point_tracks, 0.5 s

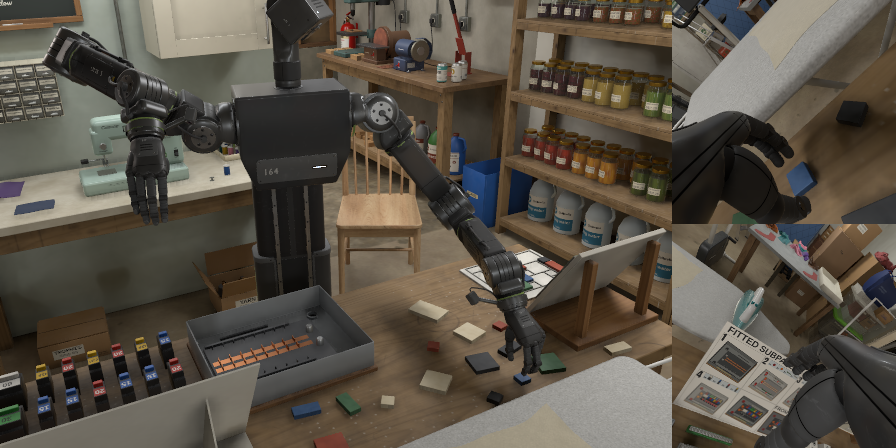R -296 -30 1018, 3 91 41, 22 39 -89, 81, tips 13 -10 103, 18 89 104, 3 90 105, -11 90 102, -24 88 86. L 388 295 1268, 3 91 41, -42 -36 83, 38, tips 12 -14 104, 20 -64 106, 6 -64 105, -8 -33 55, -18 -32 50. Base. Camera 837, -3 -91 -41
0: (150.4, 137.0, 0.970)
1: (162.7, 195.1, 1.063)
2: (160.2, 216.6, 0.973)
3: (0.013, -0.010, 0.103)
4: (0.018, 0.089, 0.104)
5: (0.003, 0.090, 0.105)
6: (-0.011, 0.090, 0.102)
7: (-0.024, 0.088, 0.086)
10: (523.7, 314.2, 1.218)
11: (509.0, 354.6, 1.292)
12: (527.3, 369.8, 1.244)
13: (0.012, -0.014, 0.104)
14: (0.020, -0.064, 0.106)
15: (0.006, -0.064, 0.105)
16: (-0.008, -0.033, 0.055)
17: (-0.018, -0.032, 0.050)
base: (0.000, 0.000, 0.000)

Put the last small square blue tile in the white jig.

0: (150.4, 137.0, 0.970)
1: (162.7, 195.0, 1.064)
2: (160.2, 216.6, 0.974)
10: (528.1, 320.4, 1.217)
11: (513.4, 360.7, 1.290)
12: (531.8, 376.2, 1.241)
13: (0.013, -0.015, 0.105)
15: (0.006, -0.064, 0.106)
17: (-0.017, -0.032, 0.050)
